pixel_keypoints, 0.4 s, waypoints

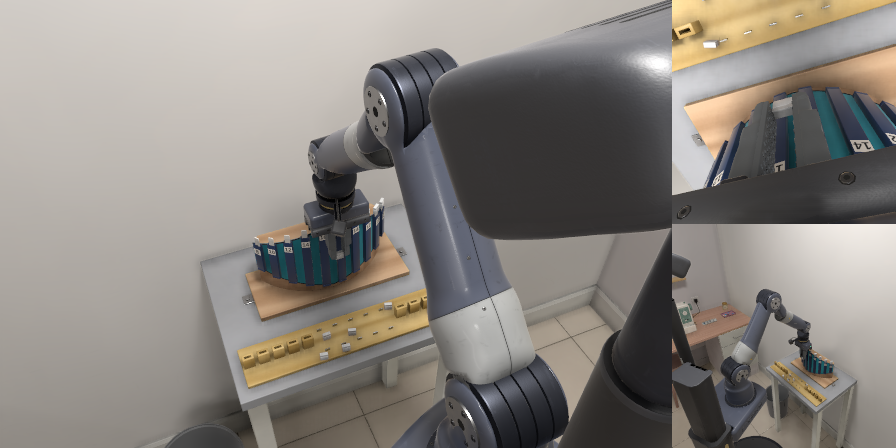R 6 50 1120, 5 73 68, -93 27 -23, 16. Base. Camera 976, -4 -73 -68

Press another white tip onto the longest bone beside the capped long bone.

R499399487506472487497477489
